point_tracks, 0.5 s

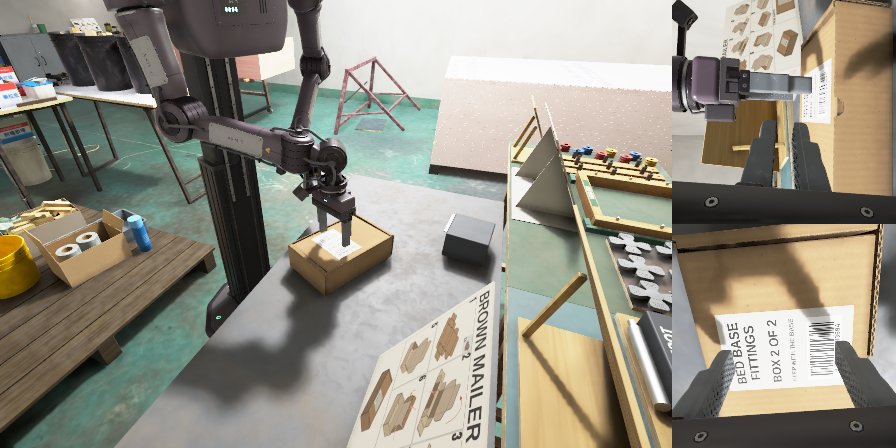R -4 26 860, 3 85 53, -65 -39 65, 78. L -48 -79 955, 26 65 -71, -4 74 67, 12. Base. Camera 605, 0 -83 -56
0: (331.7, 190.8, 0.796)
1: (346.2, 241.5, 0.828)
2: (321.2, 225.6, 0.892)
10: (309.2, 171.8, 1.040)
11: (318.1, 199.6, 0.966)
12: (318.2, 190.5, 0.944)
base: (0.000, 0.000, 0.000)

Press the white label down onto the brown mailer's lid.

0: (278.6, 172.7, 0.782)
1: (303.1, 223.2, 0.780)
2: (282.4, 218.7, 0.858)
10: (308.4, 171.5, 1.040)
11: (317.3, 199.2, 0.966)
12: (317.3, 190.1, 0.945)
